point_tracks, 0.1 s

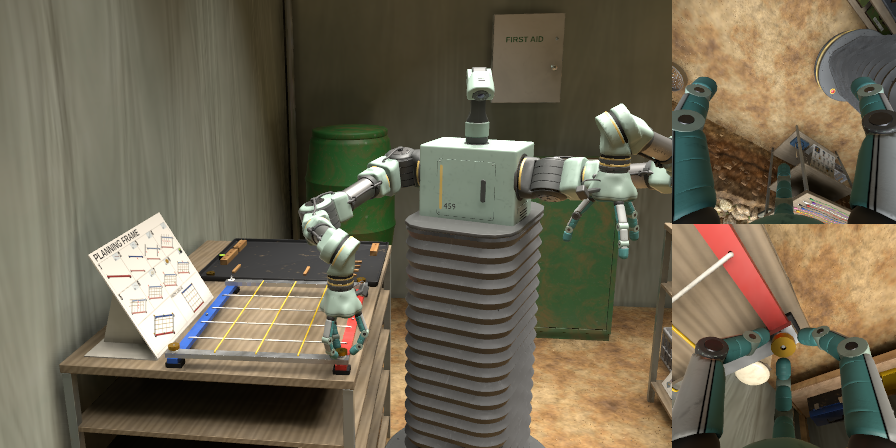R 13 286 1590, 2 97 26, 39 23 -89, 35, tips 0 -26 147, 22 12 146, -22 12 147. L 570 35 1452, 2 97 26, -86 -12 49, 142, tips 0 82 147, 71 -41 147, -71 -41 147. Base. Camera 743, -2 -97 -26
0: (339.8, 298.5, 1.560)
1: (335.9, 343.0, 1.615)
2: (345.5, 352.3, 1.566)
3: (0.000, -0.026, 0.147)
4: (0.022, 0.012, 0.146)
5: (-0.022, 0.012, 0.147)
10: (611.8, 183.6, 1.421)
11: (567.2, 235.0, 1.492)
12: (649.0, 244.8, 1.412)
13: (0.000, 0.082, 0.147)
14: (0.071, -0.041, 0.147)
15: (-0.071, -0.041, 0.147)
base: (0.000, 0.000, 0.000)

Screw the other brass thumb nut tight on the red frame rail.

0: (339.8, 298.4, 1.560)
1: (330.0, 345.1, 1.604)
2: (351.4, 349.8, 1.578)
4: (0.022, 0.013, 0.146)
5: (-0.023, 0.012, 0.147)
10: (611.8, 183.6, 1.421)
11: (567.3, 235.0, 1.492)
12: (649.1, 244.8, 1.412)
